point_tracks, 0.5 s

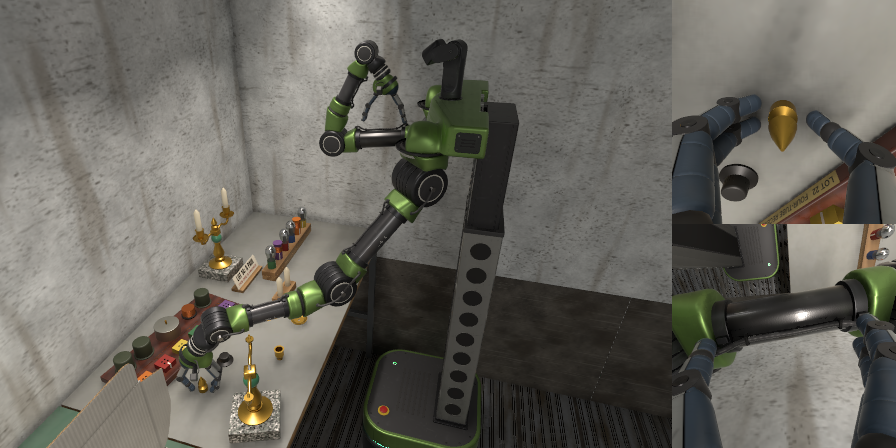R 175 -385 1628, 1 87 49, -96 -13 25, 126, tips 0 -75 146, 12 74 147, -12 74 147. L -385 466 1292, 1 87 49, -99 6 -9, 42, tips 0 30 145, 12 -29 146, -12 -29 146. Base. Camera 1854, -1 -87 -49
0: (384.6, 83.1, 1.569)
1: (403.2, 118.4, 1.610)
2: (363.5, 115.5, 1.647)
3: (0.000, -0.075, 0.146)
4: (0.012, 0.074, 0.147)
5: (-0.012, 0.074, 0.147)
10: (194.6, 354.4, 1.233)
11: (190.4, 385.7, 1.289)
12: (212.2, 383.8, 1.294)
13: (0.000, 0.030, 0.145)
14: (0.012, -0.029, 0.146)
15: (-0.012, -0.029, 0.146)
base: (0.000, 0.000, 0.000)

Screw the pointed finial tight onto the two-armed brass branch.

0: (384.5, 83.1, 1.569)
1: (403.1, 118.4, 1.610)
2: (363.5, 115.5, 1.647)
10: (194.6, 354.7, 1.233)
11: (193.6, 385.6, 1.290)
12: (209.3, 384.2, 1.294)
13: (0.000, 0.023, 0.145)
14: (0.012, -0.022, 0.146)
15: (-0.012, -0.022, 0.146)
